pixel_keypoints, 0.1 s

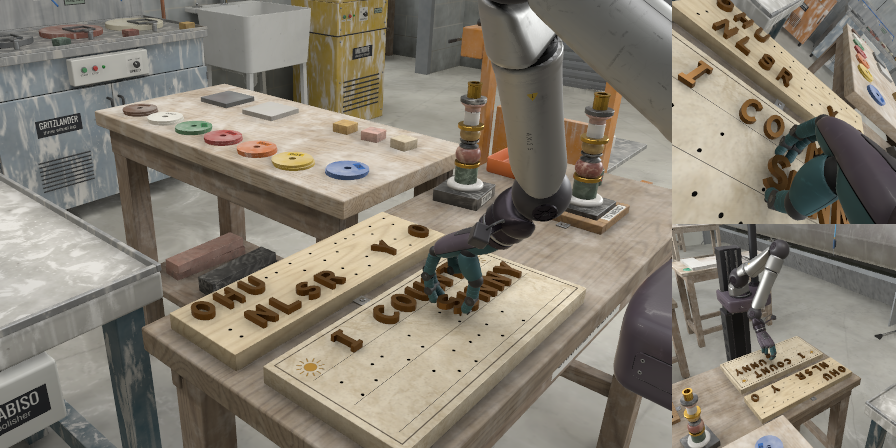R 177 116 1020, -1 90 43, -73 -30 61, 38, tips 15 18 124, 24 71 126, 6 71 126, -10 43 56, -22 42 51. Base. Camera 601, 1 -90 -43

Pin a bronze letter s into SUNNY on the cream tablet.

R618511503623622507600606499t501513498i499493499m500494499r500500500l501499501 B500500500
